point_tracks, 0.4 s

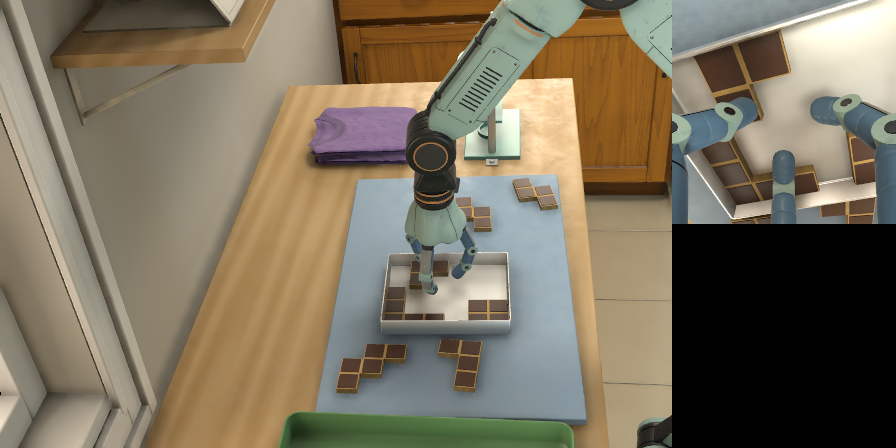R 164 80 1475, 11 78 61, 60 44 -67, 44, tips 0 -30 146, 26 15 147, -26 15 147. Base. Camera 1868, -12 -80 -59
0: (434.0, 213.5, 1.402)
1: (423.9, 263.4, 1.497)
2: (450.7, 282.1, 1.454)
3: (0.000, -0.030, 0.146)
4: (0.026, 0.015, 0.147)
5: (-0.026, 0.015, 0.147)
base: (0.000, 0.000, 0.000)

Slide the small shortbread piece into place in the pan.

0: (441.9, 223.7, 1.409)
1: (432.9, 273.0, 1.503)
2: (457.6, 293.0, 1.458)
5: (-0.027, 0.015, 0.147)
